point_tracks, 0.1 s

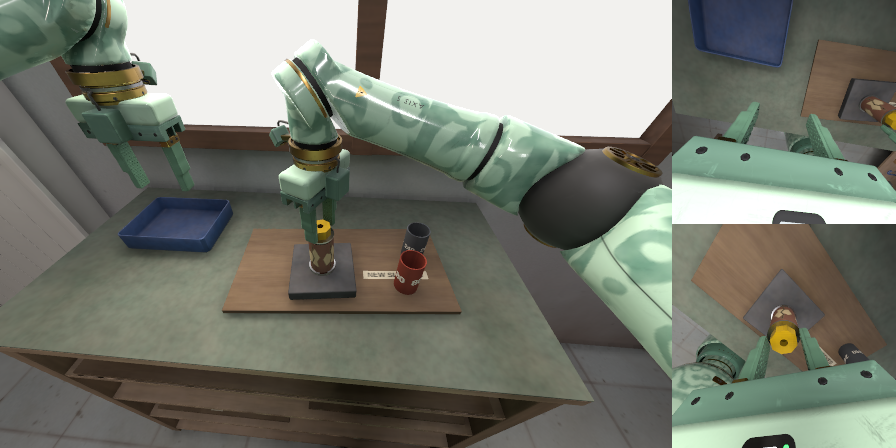R -26 4 415, 0 75 66, 53 -56 64, 43. L -274 -69 384, -1 76 65, 99 7 -7, 66. Base. Head 6 41. Camera 414, 0 -76 -66
0: (315.7, 160.4, 0.336)
1: (308.5, 236.2, 0.395)
2: (329.4, 215.3, 0.435)
10: (118.0, 95.8, 0.306)
11: (187.7, 180.9, 0.381)
12: (136.1, 177.8, 0.387)
base: (0.000, 0.000, 0.000)
head: (0.102, 0.714)

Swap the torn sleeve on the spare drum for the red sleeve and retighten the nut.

0: (315.6, 160.4, 0.336)
1: (312.0, 232.7, 0.401)
2: (326.2, 218.5, 0.428)
